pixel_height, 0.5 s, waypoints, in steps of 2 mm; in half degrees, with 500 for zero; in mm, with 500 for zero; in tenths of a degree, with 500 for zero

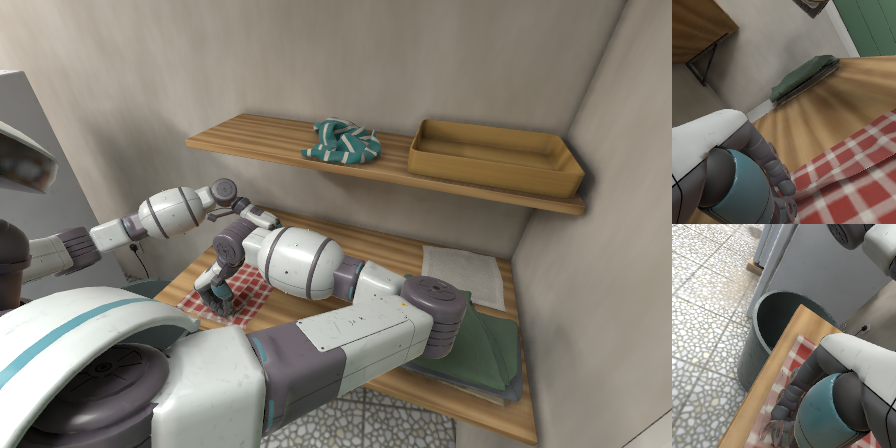R -289 694 580, 20 98 -7, -92 21 32, 0, tips 21 50 152, 30 69 154, 6 68 153. L -193 696 849, 32 94 -11, -89 34 30, 0, tips 23 -51 152, 29 -70 154, 6 -70 153. Base. Camera 1504, 1 57 82, 100 -2 0

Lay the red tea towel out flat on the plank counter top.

R228309405502500505500t502506498i500494498m500499500 L279248404503500508501t500494498i501504498m500502499 B500500500
